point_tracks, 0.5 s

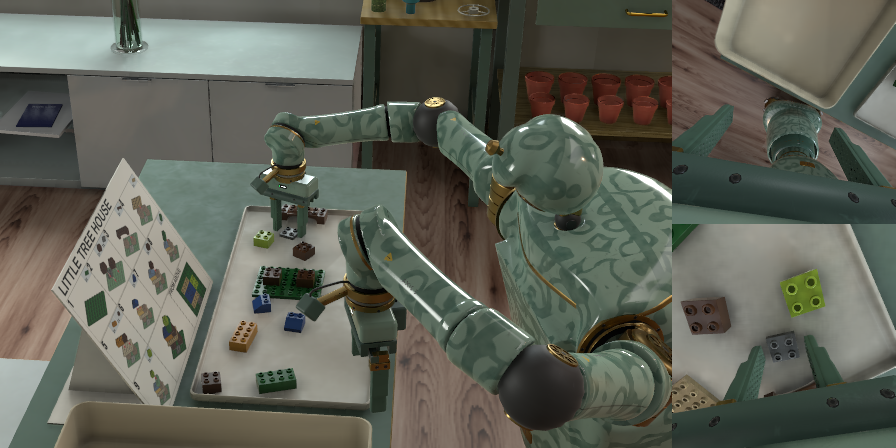R -95 7 2281, -1 86 51, -89 -24 39, 46. L 43 199 1491, 0 86 52, -18 -51 84, 110. Base. Camera 2002, 1 -86 -52
0: (287.7, 174.4, 2.220)
1: (302.8, 230.3, 2.268)
2: (274.5, 222.4, 2.294)
10: (369.4, 298.8, 1.428)
11: (357.9, 343.4, 1.545)
12: (377.9, 404.3, 1.436)
base: (0.000, 0.000, 0.000)

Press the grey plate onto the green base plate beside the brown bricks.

0: (287.9, 175.4, 2.220)
1: (294.2, 228.8, 2.276)
2: (283.1, 225.7, 2.287)
10: (369.4, 299.0, 1.428)
11: (357.9, 343.5, 1.545)
12: (377.9, 404.5, 1.436)
